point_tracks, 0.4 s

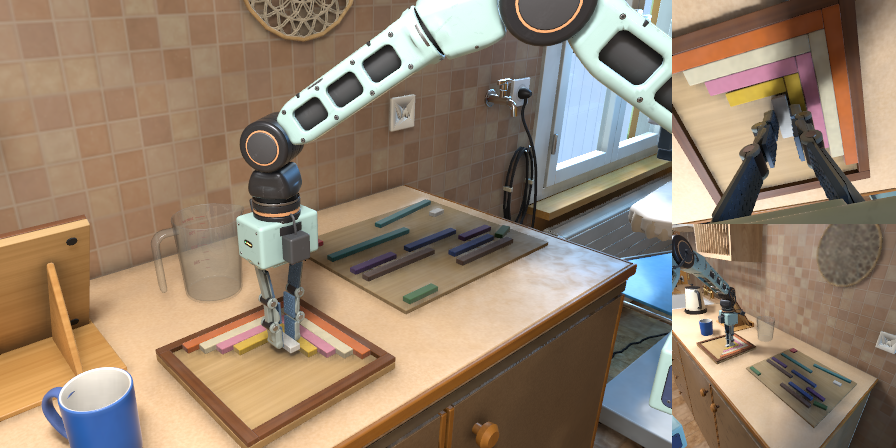R -76 153 838, 1 92 39, 76 -26 60, 17. Base. Camera 513, -1 -92 -39
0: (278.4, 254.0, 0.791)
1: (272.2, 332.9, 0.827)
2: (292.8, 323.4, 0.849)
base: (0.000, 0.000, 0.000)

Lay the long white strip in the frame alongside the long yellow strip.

0: (279.0, 254.0, 0.797)
1: (273.9, 331.7, 0.833)
2: (291.8, 323.5, 0.853)
